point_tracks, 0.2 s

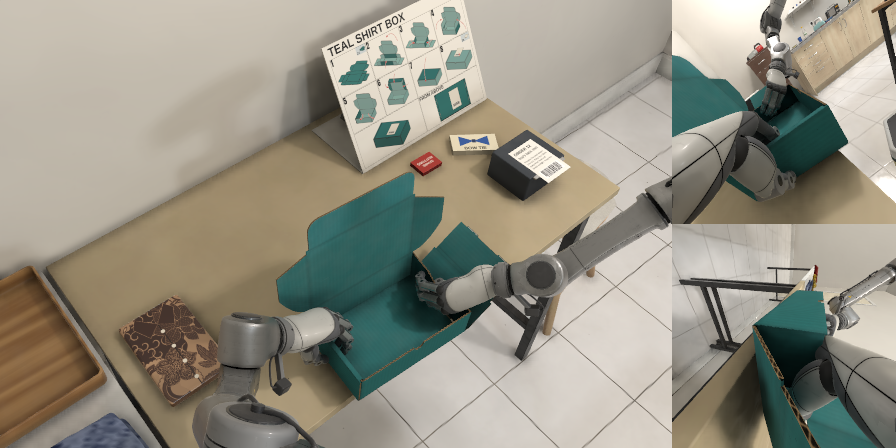R 180 122 1352, -54 -16 83, -79 45 -42, 0, tips 17 42 133, 23 55 134, 6 54 135, -12 54 131. L -10 237 1259, 19 53 83, -80 57 -18, 21, tips 16 -36 133, 25 -72 136, 6 -73 135, -11 -73 131. Base. Camera 1148, 1 -64 -77
0: (469.1, 300.8, 1.253)
1: (430.1, 282.7, 1.357)
2: (422.7, 287.6, 1.348)
3: (0.017, 0.042, 0.133)
4: (0.023, 0.055, 0.134)
5: (0.006, 0.054, 0.135)
6: (-0.012, 0.054, 0.131)
10: (315.8, 325.8, 1.160)
11: (320.8, 359.0, 1.255)
12: (338.7, 345.5, 1.263)
13: (0.016, -0.036, 0.133)
14: (0.025, -0.072, 0.136)
15: (0.006, -0.073, 0.135)
16: (-0.011, -0.073, 0.131)
base: (0.000, 0.000, 0.000)

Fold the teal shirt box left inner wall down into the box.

0: (470.9, 303.3, 1.259)
1: (430.9, 283.5, 1.361)
2: (423.6, 288.6, 1.352)
3: (0.015, 0.074, 0.118)
4: (0.021, 0.039, 0.126)
5: (0.006, 0.041, 0.127)
6: (-0.011, 0.051, 0.129)
10: (314.2, 326.5, 1.158)
11: (322.7, 356.7, 1.255)
12: (333.9, 348.3, 1.260)
13: (0.017, -0.054, 0.127)
14: (0.023, -0.056, 0.132)
15: (0.007, -0.066, 0.133)
16: (-0.011, -0.072, 0.131)
